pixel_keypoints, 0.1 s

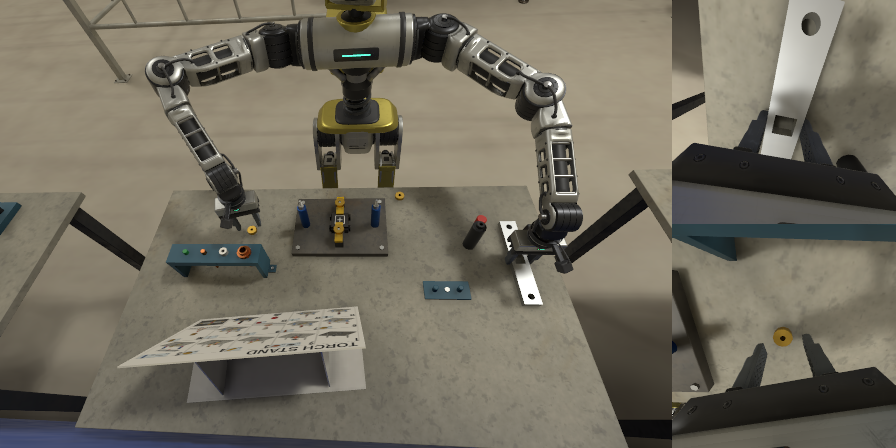R -266 0 922, 7 54 84, -97 22 -6, 50. L 503 98 833, 7 54 84, -100 0 8, 44. Base. Camera 800, -7 -54 -84

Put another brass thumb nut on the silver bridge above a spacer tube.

R398463500 L707510467675544470695545471 B500500500
